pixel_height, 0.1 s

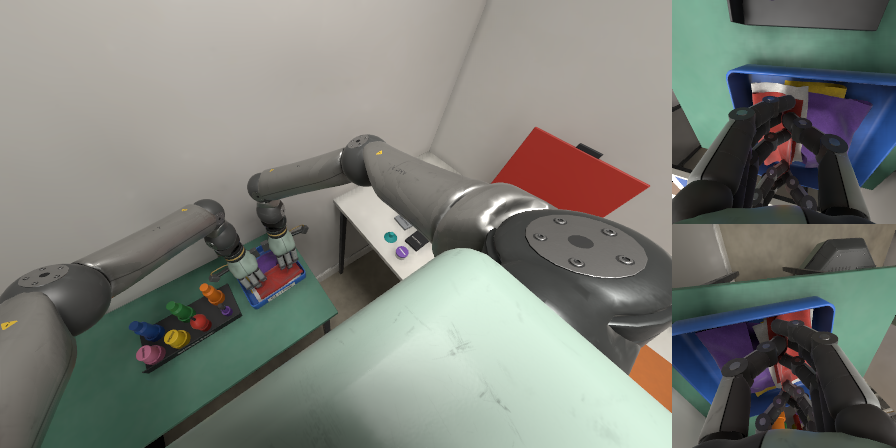R -167 754 367, 6 98 -21, 55 -21 -81, 0, tips 0 -7 145, 23 -4 144, 0 8 149, -23 -3 145. L -258 757 302, 17 97 -14, -53 21 82, 0, tips 0 7 145, 23 3 145, 0 -8 149, -23 4 145. Base. Camera 805, 0 82 57, 100 0 0

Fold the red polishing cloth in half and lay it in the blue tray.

R286261051t500500498i500510502m500498497r500508501 L256279050t500500498i500491501m500502497r500491501 B500500500
